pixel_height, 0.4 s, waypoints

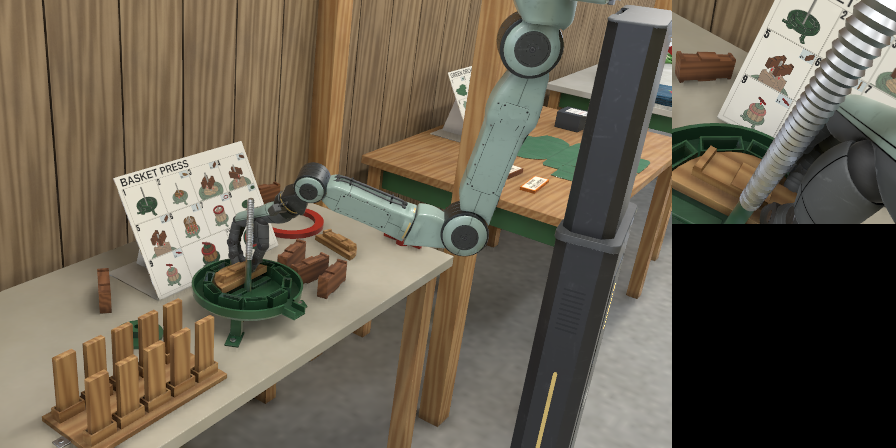R -145 819 1571, -14 98 -13, -79 -4 61, 20, tips 20 34 149, 31 73 151, 8 73 149, -14 52 67. Base. Camera 930, 3 41 91, 100 -8 0

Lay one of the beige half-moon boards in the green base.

R244266096500500500485t504529490i497483494m499488495r500500500
